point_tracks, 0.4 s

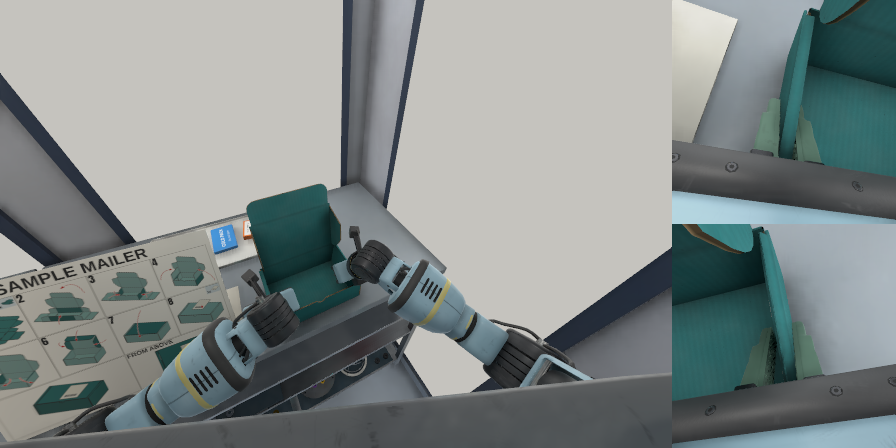R 25 135 698, -25 27 93, 90 -30 33, 18. L -171 201 622, -29 15 95, 89 -32 32, 10. Base. Head -5 42. Camera 599, 0 -74 -67
0: (357.4, 264.8, 0.587)
1: (337.6, 271.3, 0.692)
2: (349.1, 266.6, 0.705)
10: (271.1, 308.6, 0.508)
11: (275.2, 297.6, 0.627)
12: (264.0, 302.4, 0.617)
base: (0.000, 0.000, 0.000)
head: (-0.086, 0.734)

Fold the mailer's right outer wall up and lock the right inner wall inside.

0: (357.9, 266.4, 0.593)
1: (339.4, 272.1, 0.700)
2: (348.2, 268.5, 0.710)
10: (272.9, 312.2, 0.514)
11: (275.6, 299.3, 0.632)
12: (265.0, 304.0, 0.622)
